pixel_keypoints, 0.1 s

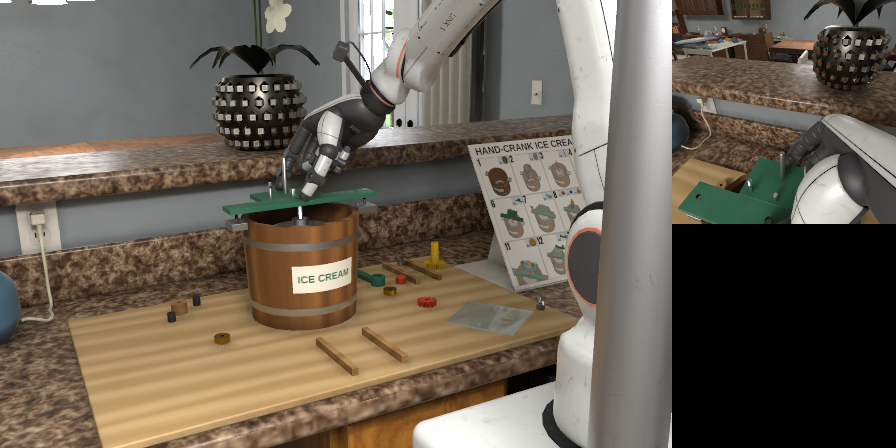R -71 -67 1139, -47 88 -4, -45 -19 87, 57, tips 21 14 177, 22 120 178, 9 64 89, -14 61 80, -31 59 72. Base. Camera 430, -3 -97 -24

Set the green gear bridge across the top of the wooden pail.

R491354502465448508452441496t502530496i502472497m500500500r500500500l501500500 B500500500
